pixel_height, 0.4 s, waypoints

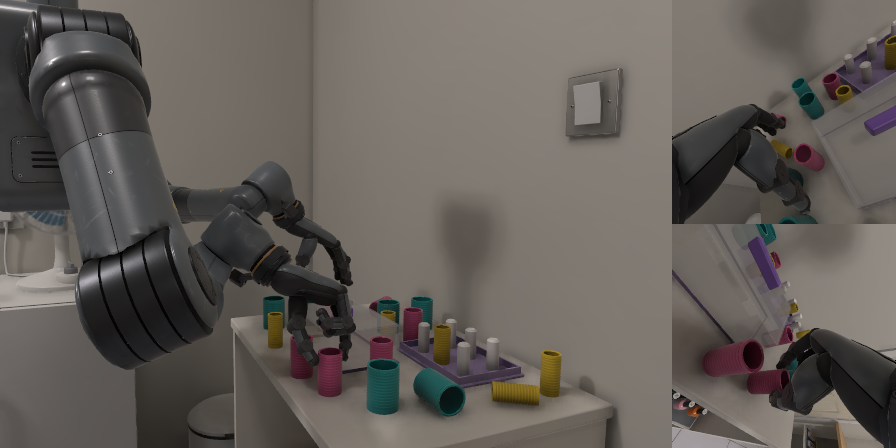R -7 261 723, 25 87 -44, 94 -9 34, 18, tips 16 21 124, 25 67 125, 6 44 75, -13 40 66. L -29 222 1020, 0 100 0, -87 0 -49, 96, tips 17 13 122, 29 -106 124, 6 -107 125, -18 -107 121. Camera 319, 0 10 99, 100 -1 0

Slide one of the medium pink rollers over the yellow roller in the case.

R331335082500500500483t501511498i499489497m500500497r500500497 L320280096
